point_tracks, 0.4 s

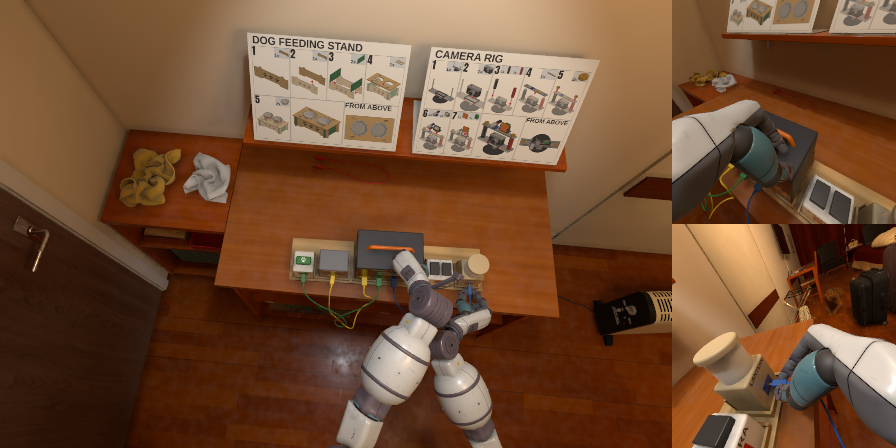R 437 227 1396, 12 -53 84, 99 15 -5, 0, tips 21 41 153, 25 68 155, 9 56 79. L 241 119 1309, 33 2 94, 70 66 -26, 7, tips 21 -38 153, 23 -78 155, 9 -54 93. Base. Camera 2181, 1 -38 -93
0: (475.6, 319.6, 1.295)
1: (466.8, 292.6, 1.397)
2: (473.1, 293.6, 1.396)
3: (0.021, 0.041, 0.153)
4: (0.025, 0.068, 0.155)
5: (0.009, 0.056, 0.079)
10: (407.5, 264.9, 1.196)
11: (417.8, 265.2, 1.306)
12: (411.0, 259.1, 1.313)
13: (0.021, -0.038, 0.153)
14: (0.023, -0.078, 0.155)
15: (0.009, -0.054, 0.093)
base: (0.000, 0.000, 0.000)

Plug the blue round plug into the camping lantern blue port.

0: (475.2, 319.3, 1.296)
1: (466.5, 292.4, 1.397)
2: (472.6, 293.4, 1.396)
3: (0.024, 0.052, 0.150)
4: (0.026, 0.055, 0.150)
10: (407.5, 265.2, 1.205)
11: (417.8, 265.9, 1.314)
12: (410.3, 259.0, 1.322)
13: (0.019, -0.035, 0.154)
15: (0.009, -0.054, 0.092)
